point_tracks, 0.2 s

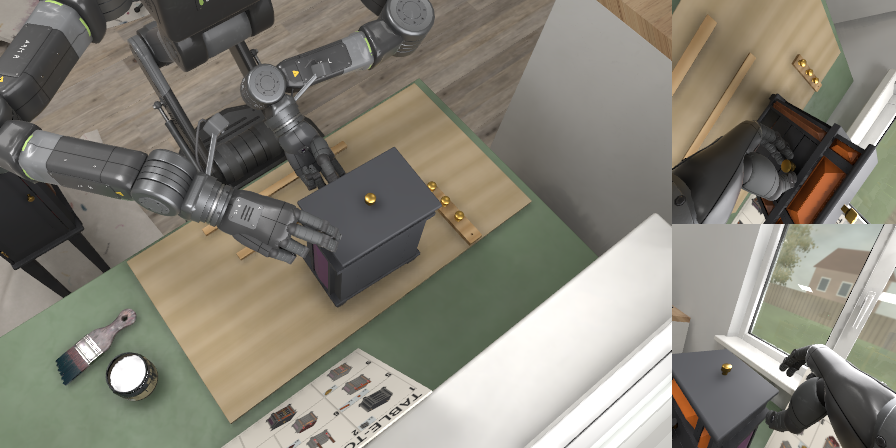R -33 15 877, 60 33 73, 71 20 -67, 60, tips 15 9 125, 24 84 125, 7 84 126, -10 40 66, -22 39 59. L 10 -61 1043, 47 78 -40, -30 -29 -91, 17, tips 15 -30 124, 24 -61 125, 6 -62 125, -10 -43 56, -22 -42 51. Base. Camera 1887, 1 -43 -90
0: (255.1, 204.8, 0.789)
1: (294.0, 228.0, 0.904)
2: (331.6, 239.3, 0.850)
3: (0.015, 0.009, 0.125)
4: (0.024, 0.084, 0.125)
5: (0.007, 0.084, 0.126)
6: (-0.010, 0.040, 0.066)
7: (-0.022, 0.039, 0.059)
10: (309.4, 138.1, 1.092)
11: (337.6, 184.2, 1.027)
12: (343.8, 191.4, 1.060)
13: (0.015, -0.030, 0.124)
14: (0.024, -0.061, 0.125)
15: (0.006, -0.062, 0.125)
16: (-0.010, -0.043, 0.056)
17: (-0.022, -0.042, 0.051)
base: (0.000, 0.000, 0.000)

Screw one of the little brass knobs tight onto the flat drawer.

0: (255.1, 204.8, 0.789)
1: (293.9, 228.0, 0.904)
2: (331.5, 239.4, 0.850)
3: (0.014, 0.009, 0.125)
4: (0.024, 0.085, 0.125)
7: (-0.021, 0.039, 0.059)
10: (307.8, 140.6, 1.096)
11: (341.4, 181.6, 1.027)
12: (339.7, 194.5, 1.060)
13: (0.015, -0.029, 0.124)
14: (0.024, -0.062, 0.125)
16: (-0.011, -0.043, 0.056)
17: (-0.022, -0.042, 0.050)
